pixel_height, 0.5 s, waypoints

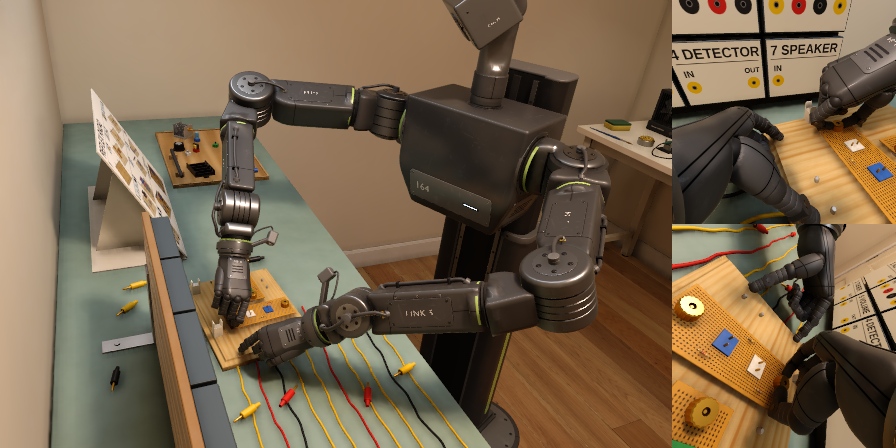R -143 656 804, -24 97 -7, 32 1 -95, 3, tips 14 28 90, 15 51 91, 5 37 55, -9 34 50, -18 34 45. L -72 654 745, -31 76 56, 88 1 48, 57, tips 13 11 103, 13 -82 105, 5 -36 62, -9 -33 56, -18 -33 51. Base. Camera 679, 4 48 88, 100 -8 0

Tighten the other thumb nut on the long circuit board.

R229319021499552500497t504524482i506474479m500501498r500501498l499501498 L265343022500500499499t500499500i498503500m500500501r500500500l500500500 B500500500
